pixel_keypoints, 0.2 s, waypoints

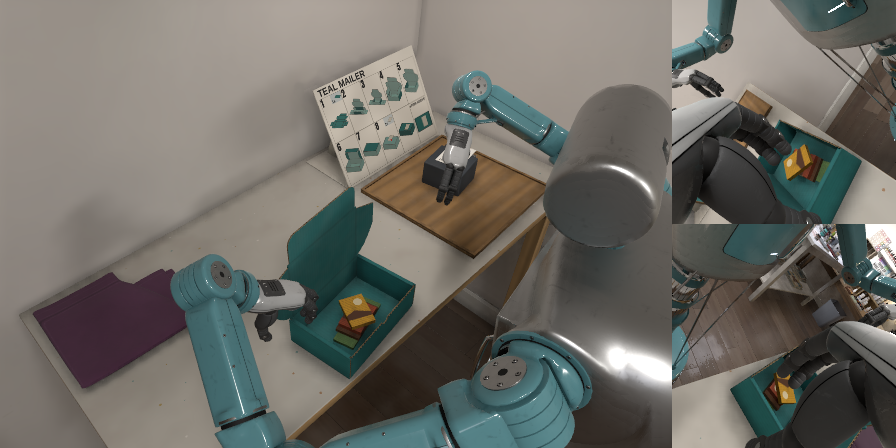R 249 -78 1204, -13 76 63, -30 58 -76, 63, tips 15 7 124, 21 86 126, 4 85 126. L -83 173 926, 1 63 78, -86 40 -31, 60, tips 15 -9 124, 21 -84 125, 4 -84 125. Base. Camera 1818, 0 -74 -67

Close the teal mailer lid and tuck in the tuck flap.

R611373499591428495593456497t500505500i500498500m500498500 L437579509423632525465619507t500500500i500500500m500500500 B500500500
